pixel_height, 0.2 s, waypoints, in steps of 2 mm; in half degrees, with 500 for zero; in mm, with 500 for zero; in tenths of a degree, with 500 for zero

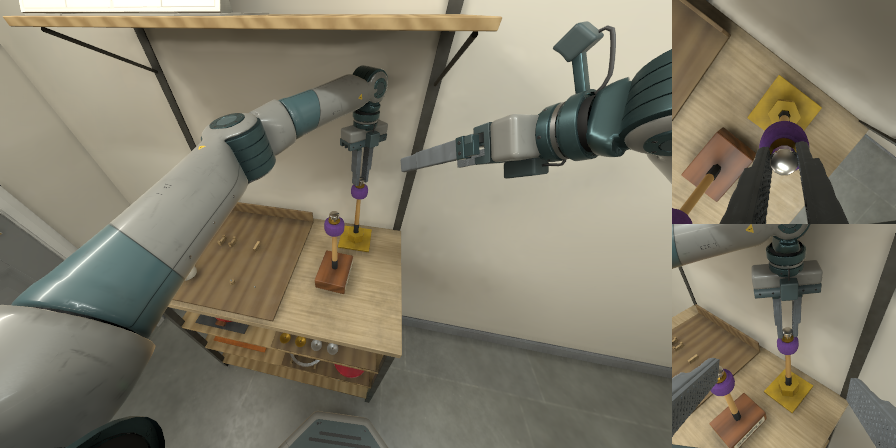R 188 204 381, -38 59 71, 92 14 37, 128. L 76 385 610, 0 100 0, 83 0 56, 25. Base. Camera 1506, 0 69 72, 100 0 0

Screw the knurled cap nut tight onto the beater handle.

R437161651500500500500 L359178560500470500511 B500500500
